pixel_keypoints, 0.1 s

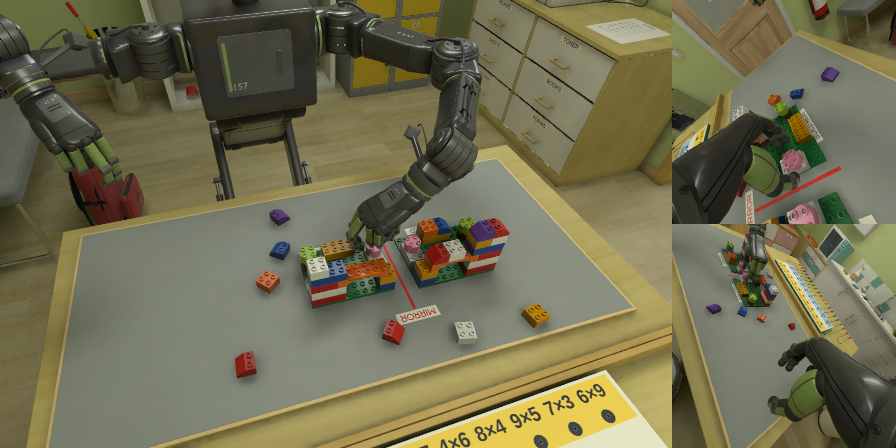R -407 -93 730, -2 69 72, 80 44 -40, 48, tips 15 15 124, 24 78 126, 7 78 125, -10 40 66, -22 39 59. L 74 28 812, -3 68 73, 95 -20 22, 47, tips 15 -16 124, 24 -78 125, 6 -78 125, -10 -39 64, -22 -40 57. Base. Camera 673, 1 -70 -71

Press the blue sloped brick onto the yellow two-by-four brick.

R233325500251405501276430499t500500500i500500500m500500500r500500500l500500500 L538441486549504491514519485t500500500m500499500r500500502l500500501 B500500500
